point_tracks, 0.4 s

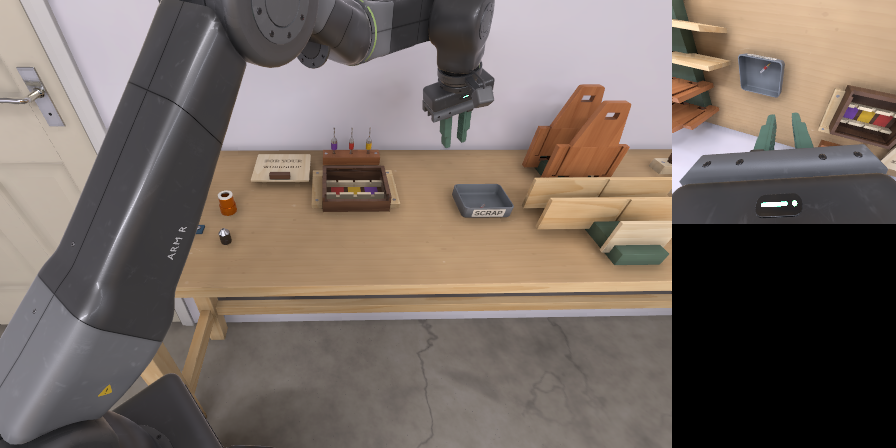R 232 -170 693, 20 59 78, -94 34 -2, 22. Base. Camera 1362, 1 -75 -67
0: (457.3, 81.5, 0.599)
1: (462.8, 133.0, 0.693)
2: (442.9, 140.2, 0.693)
base: (0.000, 0.000, 0.000)

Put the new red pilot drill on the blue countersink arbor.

0: (391.6, 76.0, 0.607)
1: (402.6, 128.7, 0.703)
2: (384.9, 137.3, 0.695)
